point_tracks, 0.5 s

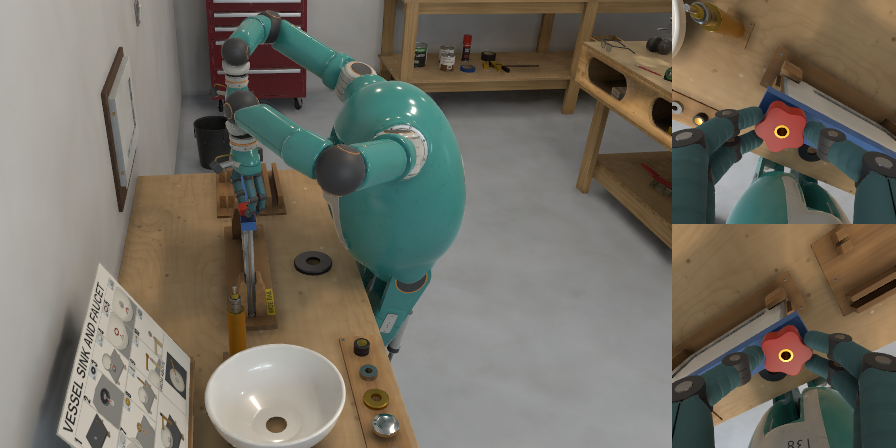R -266 -242 1831, -3 86 51, 33 -47 82, 35, tips 0 -26 145, 12 25 146, -12 26 146. L -201 -43 1505, -2 85 52, -58 -44 69, 35, tips 0 26 145, 12 -26 146, -12 -26 146. Base. Camera 1069, 3 -86 -51
0: (236.6, 93.3, 1.770)
1: (234.0, 138.8, 1.809)
2: (242.9, 131.6, 1.854)
3: (0.000, -0.026, 0.145)
4: (0.012, 0.025, 0.146)
5: (-0.012, 0.026, 0.146)
10: (243.6, 156.0, 1.442)
11: (240.4, 198.8, 1.524)
12: (252.2, 209.0, 1.486)
13: (0.000, 0.026, 0.145)
14: (0.012, -0.026, 0.146)
15: (-0.012, -0.026, 0.146)
base: (0.000, 0.000, 0.000)

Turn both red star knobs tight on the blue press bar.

0: (236.8, 94.1, 1.771)
1: (231.7, 136.0, 1.830)
2: (245.9, 135.8, 1.834)
3: (0.000, -0.008, 0.139)
4: (0.012, 0.012, 0.142)
5: (-0.012, 0.011, 0.142)
10: (244.2, 156.2, 1.444)
11: (252.2, 200.8, 1.520)
12: (242.0, 208.1, 1.491)
13: (0.000, 0.007, 0.139)
14: (0.012, -0.011, 0.142)
15: (-0.012, -0.011, 0.142)
